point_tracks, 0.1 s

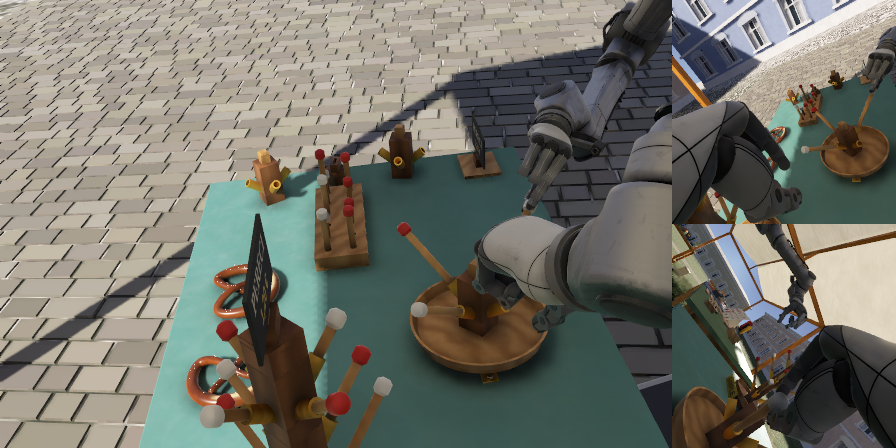R 306 -34 1076, -46 89 -9, -10 -15 -98, 6, tips 16 34 134, 17 64 136, 7 49 67, -11 47 60. L 185 78 665, 12 63 77, 53 61 -59, 12, tips 15 -31 134, 16 -71 136, 7 -47 80, -11 -44 71. Base. Camera 772, -13 -83 -54
0: (562.7, 134.4, 1.087)
1: (528.7, 202.8, 1.089)
2: (531.6, 199.7, 1.064)
3: (0.016, 0.034, 0.134)
4: (0.017, 0.064, 0.136)
5: (0.007, 0.049, 0.067)
6: (-0.011, 0.047, 0.060)
10: (538.9, 225.4, 0.573)
11: (537.6, 314.6, 0.655)
12: (514.9, 292.2, 0.674)
13: (0.015, -0.031, 0.134)
14: (0.016, -0.071, 0.136)
15: (0.007, -0.047, 0.080)
16: (-0.011, -0.044, 0.071)
base: (0.000, 0.000, 0.000)

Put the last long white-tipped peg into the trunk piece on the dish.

0: (560.0, 142.5, 1.091)
1: (526.2, 209.9, 1.087)
2: (528.5, 207.3, 1.067)
3: (0.017, 0.047, 0.131)
4: (0.019, 0.051, 0.131)
5: (0.007, 0.049, 0.068)
6: (-0.011, 0.046, 0.061)
10: (538.4, 225.8, 0.573)
11: (537.3, 314.9, 0.656)
12: (514.5, 292.4, 0.674)
14: (0.016, -0.070, 0.136)
